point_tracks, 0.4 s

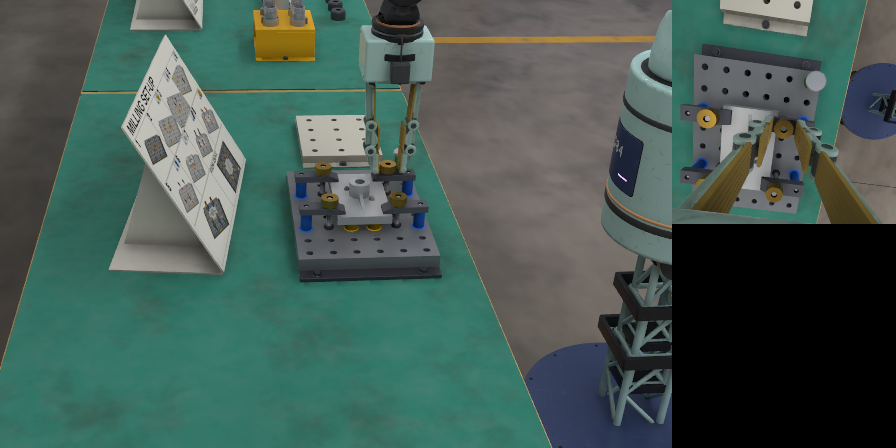R 97 -122 1813, -3 86 51, 99 -2 11, 38. Camera 904, 3 -86 -50
0: (391.8, 96.2, 1.752)
1: (372.2, 157.1, 1.810)
2: (403.1, 156.5, 1.816)

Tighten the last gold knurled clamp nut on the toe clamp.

0: (391.9, 96.2, 1.752)
1: (376.6, 161.3, 1.796)
2: (398.5, 152.4, 1.830)
